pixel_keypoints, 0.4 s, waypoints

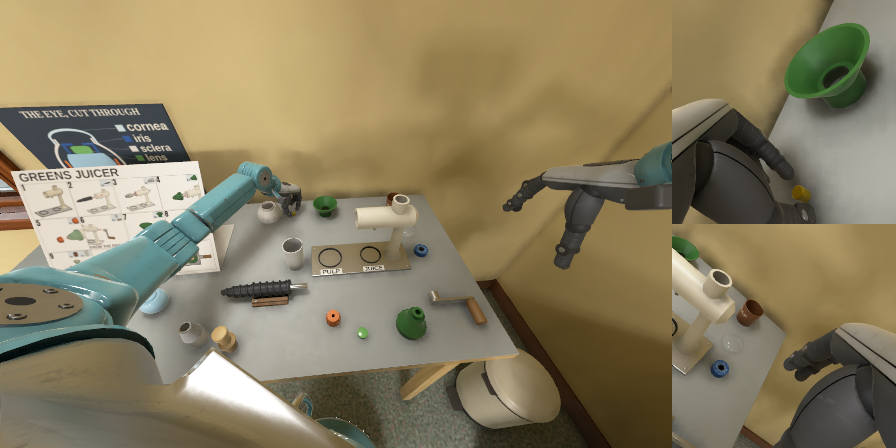R 309 8 348, 0 72 70, -3 -70 72, 96, tips 15 -12 123, 21 106 124, 4 106 125. L -151 -47 795, 0 72 70, -50 61 -62, 15, tips 15 -26 124, 15 -67 125, 7 -44 75. Base. Camera 544, 0 -72 -70

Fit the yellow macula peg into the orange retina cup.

R759401500724552500674471500t500500500 L452438505455484509459478501t500496500i500504500m500500500 B500500500
